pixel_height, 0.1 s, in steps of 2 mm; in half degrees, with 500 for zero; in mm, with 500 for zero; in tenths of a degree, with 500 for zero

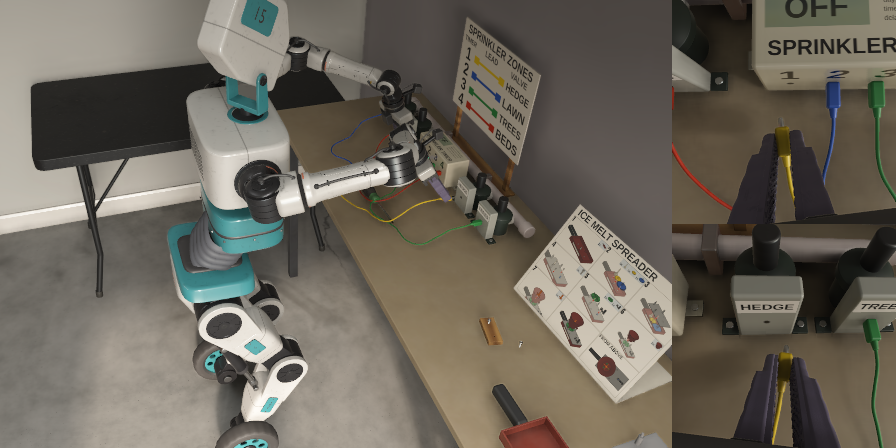R 373 1176 1597, 58 81 9, 16 -1 -99, 13. L 274 1179 1871, 29 94 15, 46 0 -89, 13. Base. Camera 2070, 3 63 78, 100 -4 0

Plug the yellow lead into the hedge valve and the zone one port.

R448195439501485500494 L410148439501511499494 B500500500
